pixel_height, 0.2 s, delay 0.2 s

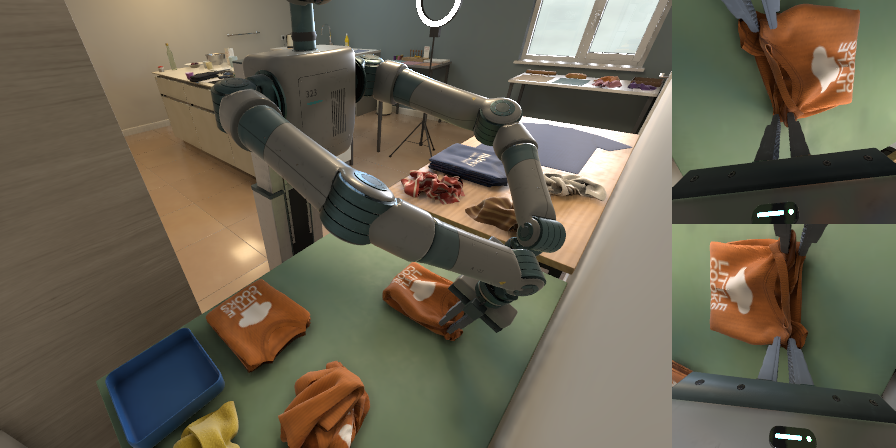R 256 655 488, -27 93 26, 66 38 -65, 14. L 358 656 603, -27 93 27, -66 -38 64, 14. Base. Camera 699, -2 57 82, 100 4 0

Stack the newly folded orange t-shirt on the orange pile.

R457328045485501485526 L481292046484498485526 B500500500
